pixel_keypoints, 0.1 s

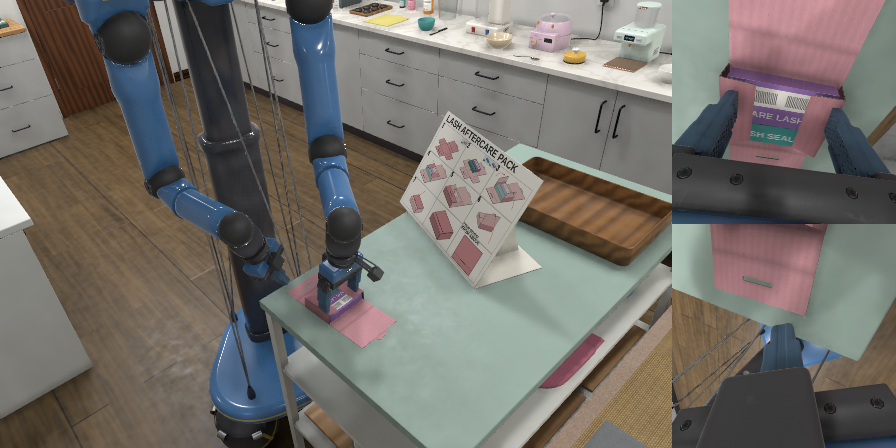R -133 136 1322, 38 56 74, -38 82 -43, 0. L 7 167 1245, -5 74 67, -71 45 -54, 84. Base. Camera 897, -8 -81 -58

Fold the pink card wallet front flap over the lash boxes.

R424552505453572508448587510 L505554503486627502518589505 B500500500
